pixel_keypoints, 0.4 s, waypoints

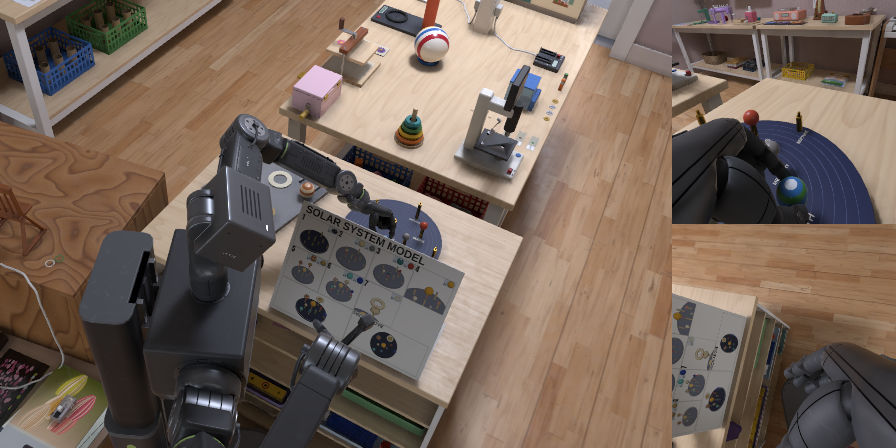R -8 206 1146, -31 -33 89, 45 77 44, 81, tips 13 -10 103, 18 89 104, 3 90 105, -11 90 102, -24 88 86. L 131 38 1832, 15 95 27, -91 24 -34, 12, tips 12 -23 104, 12 -57 105, 5 -37 55, -8 -35 49, -18 -34 45. Base. Camera 1444, 10 -67 -74

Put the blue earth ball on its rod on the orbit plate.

R518736500t500500500i500500500m500500500r500500500l500500500 L541458502544522503550519501t501493499i502507498m500500501r500501501l500500500 B500500500
